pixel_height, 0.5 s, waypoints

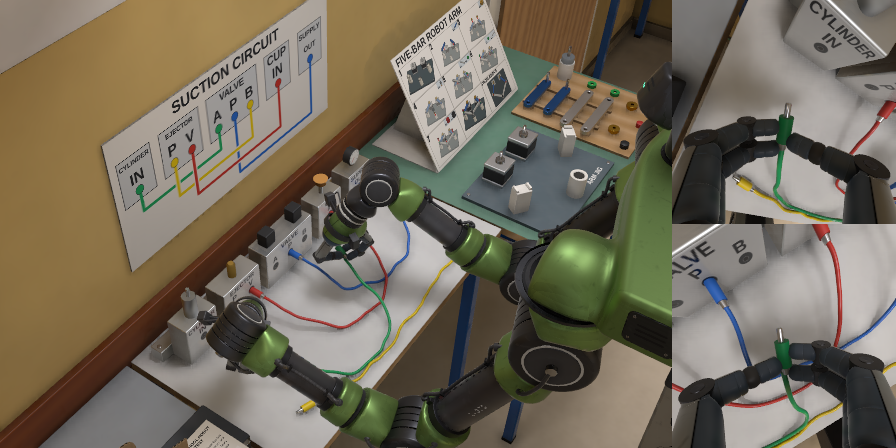R 13 1301 1241, -2 97 24, 88 -9 46, 5, tips 0 -10 126, 12 12 131, -12 11 130. L -170 1304 1001, -11 97 22, 20 -19 96, 5, tips 0 11 126, 12 -12 131, -12 -11 130. Base. Camera 1384, 0 70 72, 100 0 0

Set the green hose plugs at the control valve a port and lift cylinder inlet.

R306282047504460497496t500514491i500484490m500488493 L235354046510539503495t500490494i500513493m500509495 B500500500
